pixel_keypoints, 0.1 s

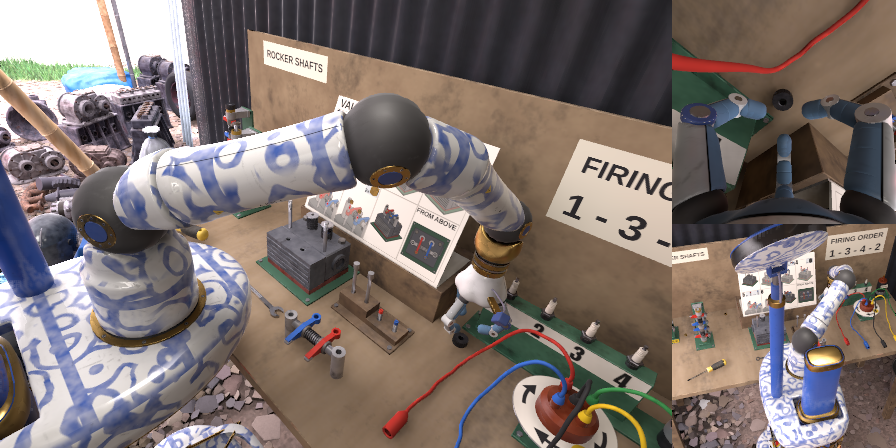R 260 203 745, -8 83 55, -87 -33 37, 43, tips 0 -30 133, 26 15 132, -26 15 133. Base. Camera 609, 7 -84 -54

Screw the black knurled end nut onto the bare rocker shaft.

R643585508641660508612642505t500500499i500500500m500500500 B500500500
